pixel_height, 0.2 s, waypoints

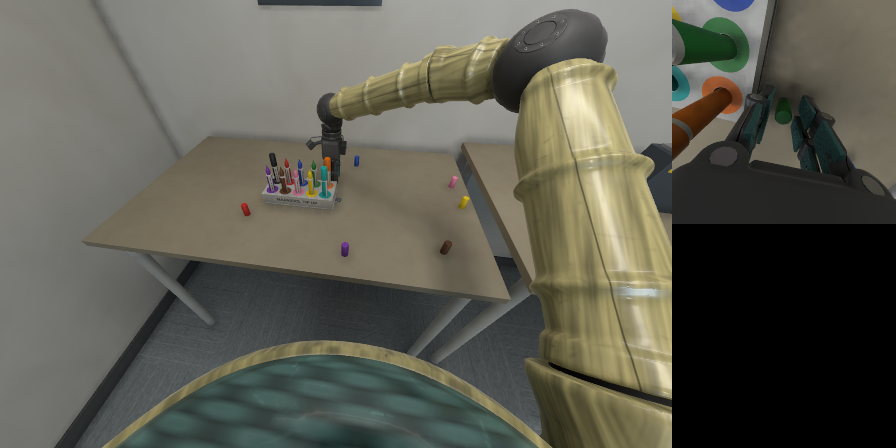R -14 477 708, 0 100 0, 15 0 99, 33. Base. Camera 517, 0 72 69, 100 0 0

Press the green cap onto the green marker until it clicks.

R331176034500500500467 B500500500
